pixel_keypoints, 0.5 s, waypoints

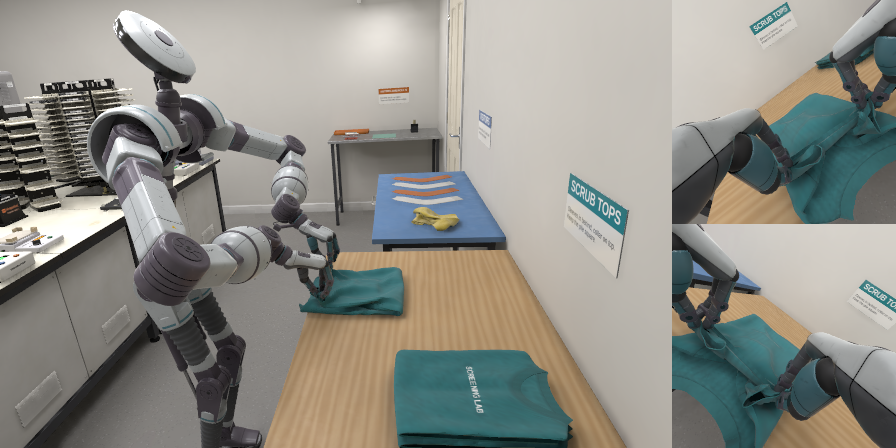R -48 214 1423, 27 89 36, 96 -29 0, 0, tips 18 44 153, 30 61 154, 3 61 154. L -27 140 1608, 26 93 26, -91 15 39, 0, tips 20 -46 153, 30 -65 155, 5 -56 152. Base. Camera 763, -7 -94 -35

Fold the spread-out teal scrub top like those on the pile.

R469556504477604504483601504t507538483i497476488m504489494 L480515504t506464483i499526487m502507496
